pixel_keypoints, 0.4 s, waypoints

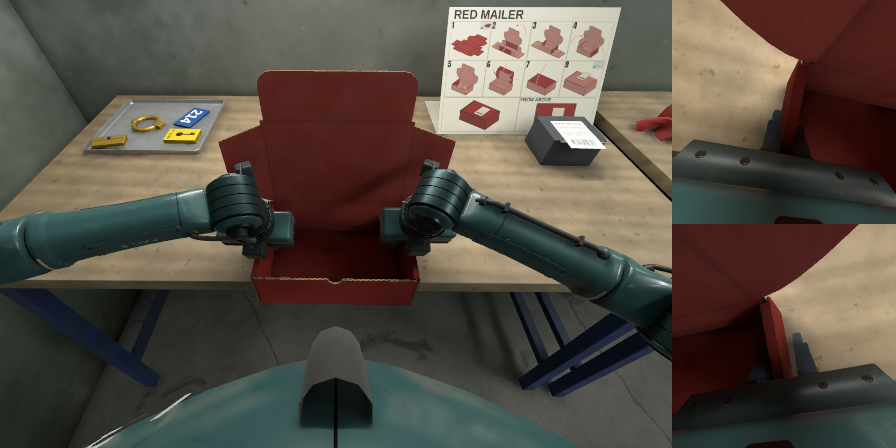R 125 32 593, -1 29 96, 100 0 1, 25. L -122 34 589, 1 28 96, 100 2 -1, 9. Base. Head 0 48. Camera 1266, 0 -67 -74

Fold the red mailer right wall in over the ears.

R582494497552523497579523497 L417499502440526501429526501 B500500500 E500500
